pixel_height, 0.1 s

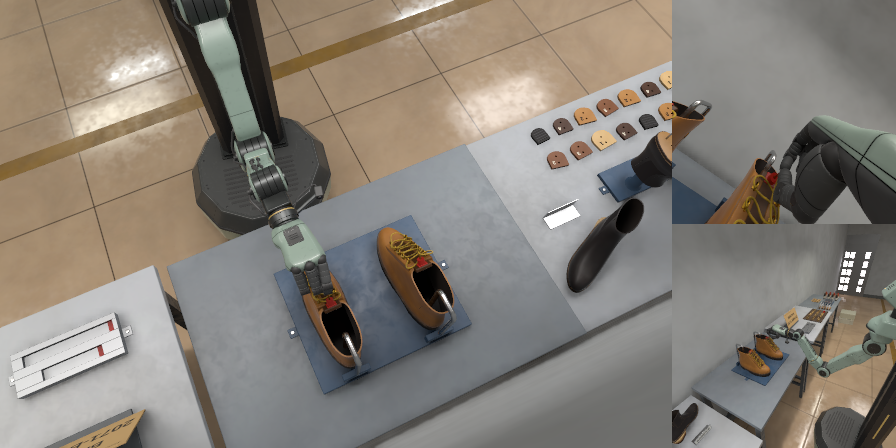R -41 1023 277, 29 71 -65, 29 -71 -64, 0, tips 22 48 128, 26 62 130, 8 52 83, -13 50 74. Camera 1236, -2 92 39, 100 2 0

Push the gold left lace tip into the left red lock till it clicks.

R324294207500500500500t502513493i502487493m500501498r500500499
